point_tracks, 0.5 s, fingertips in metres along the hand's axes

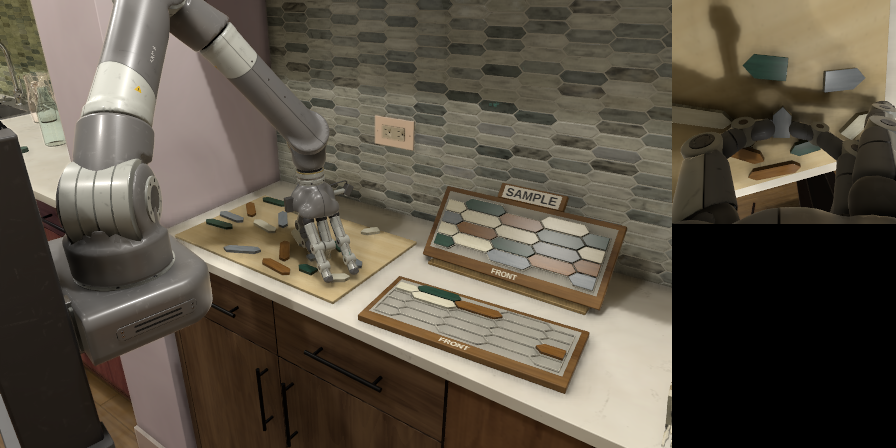R -43 70 1258, 6 92 39, 47 31 -82, 16, tips 0 -23 158, 30 115 165, 0 16 160, -30 113 167. Base. Camera 620, -3 -90 -43
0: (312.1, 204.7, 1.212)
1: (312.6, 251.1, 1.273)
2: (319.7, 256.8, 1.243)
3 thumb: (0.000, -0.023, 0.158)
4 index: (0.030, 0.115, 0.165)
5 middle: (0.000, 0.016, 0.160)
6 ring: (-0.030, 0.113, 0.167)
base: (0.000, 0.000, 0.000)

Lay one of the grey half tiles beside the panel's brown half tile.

0: (326.7, 199.4, 1.168)
1: (328.2, 249.1, 1.222)
2: (334.3, 252.0, 1.206)
3 thumb: (0.000, -0.022, 0.157)
4 index: (0.030, 0.116, 0.164)
5 middle: (0.000, 0.014, 0.158)
6 ring: (-0.030, 0.117, 0.163)
